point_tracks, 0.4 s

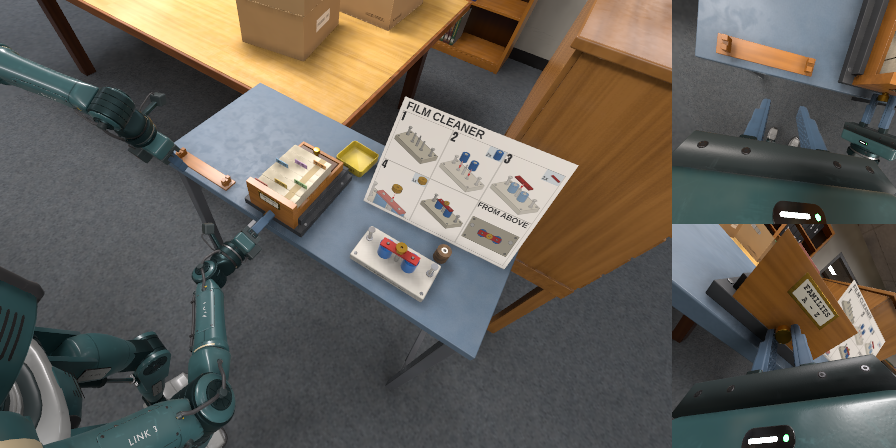R -180 -18 876, 55 -68 50, 48 -24 -85, 21. L -396 -153 819, 10 30 95, 83 50 -25, 37. Base. Camera 771, 7 -55 -83
0: (234.9, 248.9, 0.816)
1: (264.3, 218.3, 0.893)
2: (269.0, 214.3, 0.859)
10: (142.3, 134.0, 0.705)
11: (182.6, 166.2, 0.812)
12: (166.0, 155.7, 0.826)
base: (0.000, 0.000, 0.000)

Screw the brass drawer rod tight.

0: (234.7, 248.7, 0.815)
1: (263.3, 214.6, 0.879)
2: (269.1, 217.5, 0.871)
10: (142.3, 134.1, 0.705)
11: (182.6, 166.2, 0.812)
12: (166.0, 155.7, 0.826)
